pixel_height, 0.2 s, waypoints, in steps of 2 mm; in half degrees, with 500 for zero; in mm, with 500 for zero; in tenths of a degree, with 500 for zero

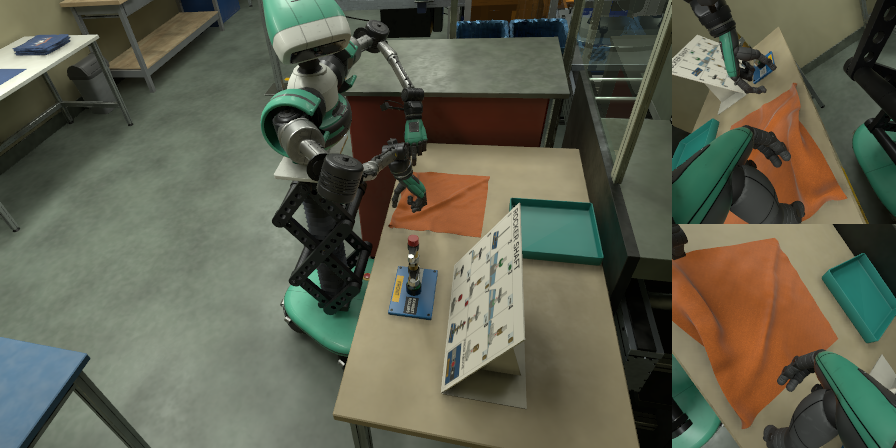R 109 984 1172, -36 93 -3, 93 37 7, 50, tips 15 14 124, 24 79 125, 6 79 125, -10 40 66, -21 39 59. L 160 981 1438, 0 100 0, 6 0 100, 50, tips 15 -14 124, 24 -79 125, 6 -80 125, -10 -40 66, -22 -39 59. Base. Camera 1922, -8 66 75, 99 12 0

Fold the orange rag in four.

R412200475501484496501t500500500i500500500m500500500r500500500l500500500 L409156476500501500501t500500500i500500500m500500500r500500500l500500500 B500500500
